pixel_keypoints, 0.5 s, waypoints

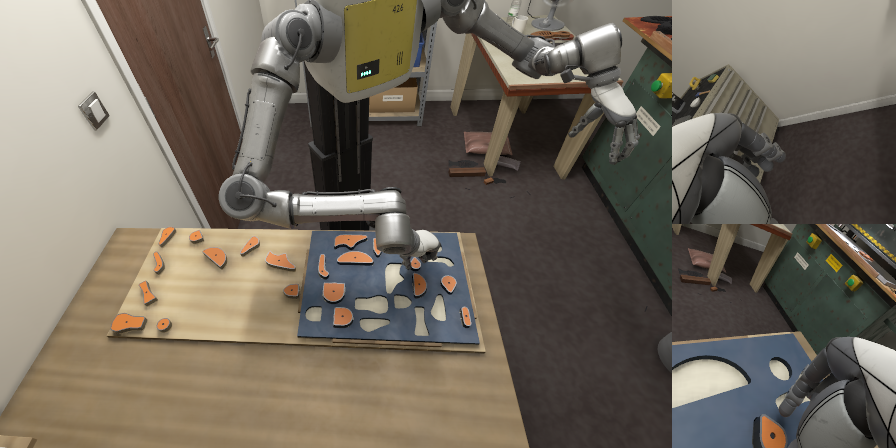R 220 100 962, 5 65 76, 85 -43 30, 21, tips 14 25 134, 16 77 135, 7 47 78, -11 44 70. L 653 -200 887, 5 65 76, -51 -63 58, 104, tips 9 10 133, 25 -112 135, 6 -113 135, -11 -113 131. Base. Camera 1737, -6 -65 -75

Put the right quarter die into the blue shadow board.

R568499480555550479572534485t497486500i500514500m500500502r500500500 L780317500732364500778400500 B500500500
